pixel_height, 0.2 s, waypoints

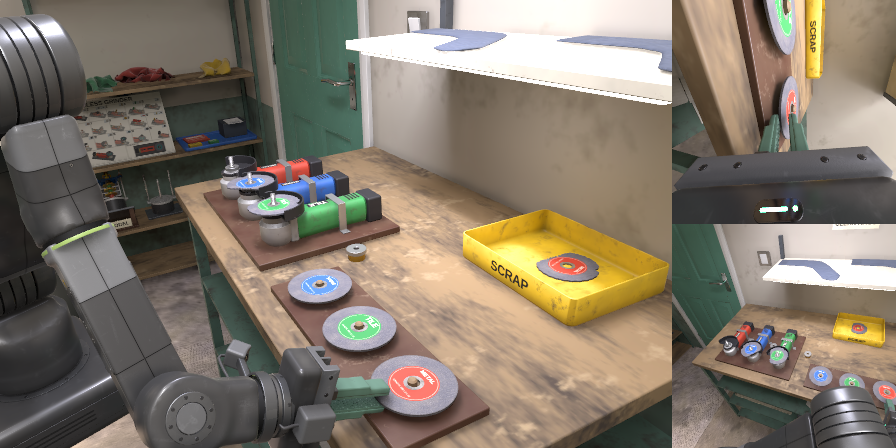R 16 441 477, 84 34 42, 30 -94 15, 12. Base. Camera 474, -3 42 91, 100 7 0

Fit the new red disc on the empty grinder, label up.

R378391036501500497500 B500500500
